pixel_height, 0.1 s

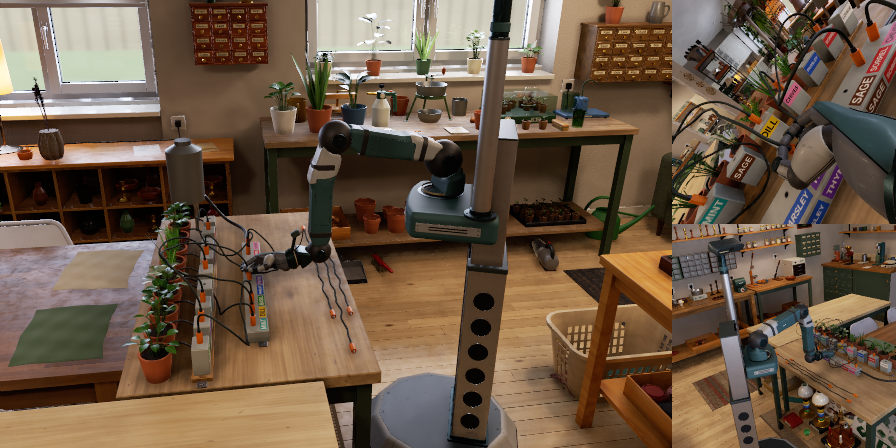R -267 837 1601, -65 10 -75, -71 25 66, 0, tips 18 38 105, 20 52 107, 7 45 63. Base. Camera 909, 0 39 92, 100 -1 0

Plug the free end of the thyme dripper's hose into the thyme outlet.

R244271070503500502501t501514492i502488491m500500500 B500500500
